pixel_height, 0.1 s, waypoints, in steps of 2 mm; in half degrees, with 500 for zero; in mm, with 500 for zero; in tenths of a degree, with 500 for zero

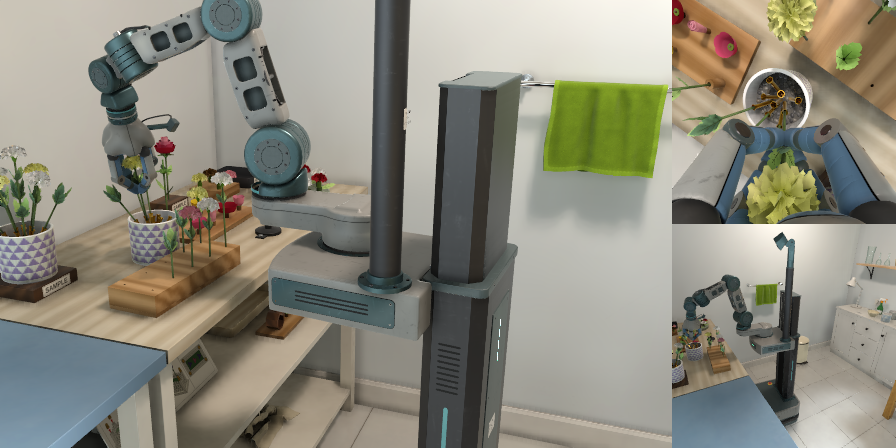R -428 401 1494, 4 96 27, -56 24 -79, 0, tips 0 -9 155, 9 0 155, 0 7 155, -7 0 154. Base. Camera 1385, 0 31 95, 100 -1 0

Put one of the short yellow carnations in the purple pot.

R137187489t500520488i471498478m501473480r526498481 B500500500
